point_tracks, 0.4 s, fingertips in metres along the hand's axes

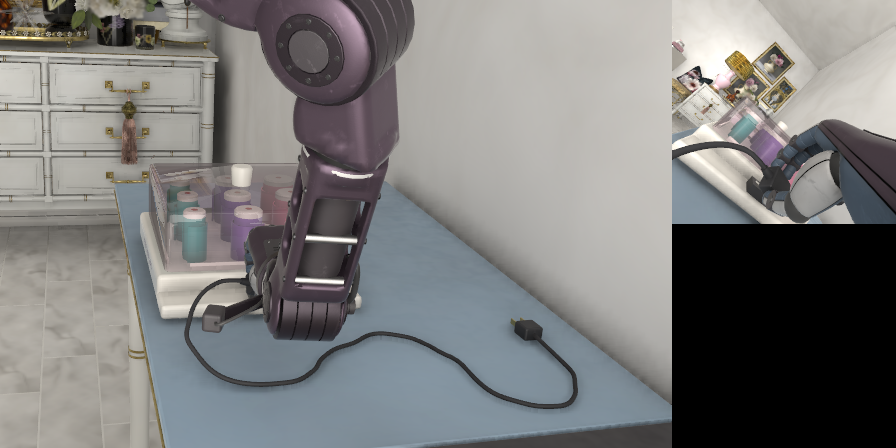R -84 61 965, -18 44 88, -12 -90 42, 19, tips 13 22 104, 20 54 105, 5 54 105, -8 34 48, -18 35 43. Base. Camera 418, 7 -95 -30
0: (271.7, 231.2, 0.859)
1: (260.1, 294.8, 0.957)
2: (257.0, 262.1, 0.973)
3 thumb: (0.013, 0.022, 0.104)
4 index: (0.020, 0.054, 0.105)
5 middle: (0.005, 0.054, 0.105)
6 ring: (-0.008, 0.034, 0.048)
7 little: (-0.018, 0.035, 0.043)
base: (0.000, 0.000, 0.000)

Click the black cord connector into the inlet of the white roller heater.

0: (279.3, 240.3, 0.871)
1: (255.0, 274.9, 0.979)
2: (266.6, 257.6, 0.987)
3 thumb: (0.015, 0.043, 0.098)
4 index: (0.019, 0.044, 0.102)
5 middle: (0.004, 0.043, 0.101)
6 ring: (-0.009, 0.035, 0.047)
7 little: (-0.018, 0.034, 0.044)
